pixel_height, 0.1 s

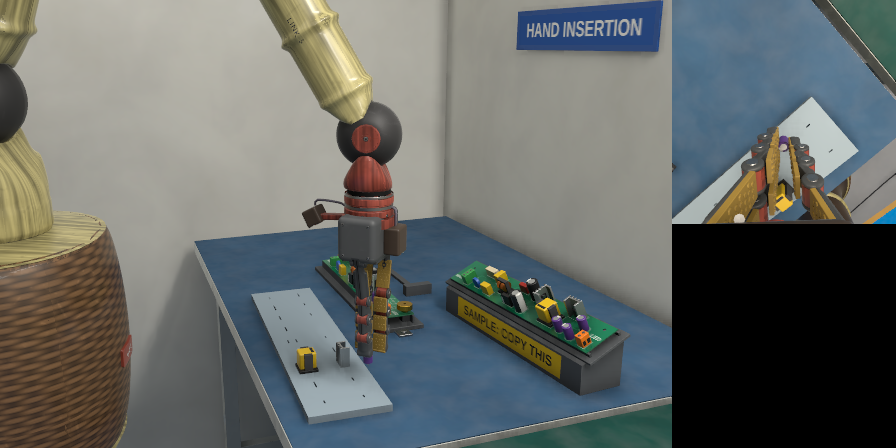R 37 392 878, -1 100 0, -41 0 -91, 11. Base. Camera 466, 0 25 97, 100 2 0

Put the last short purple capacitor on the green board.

R375315084500499500496 B500500500
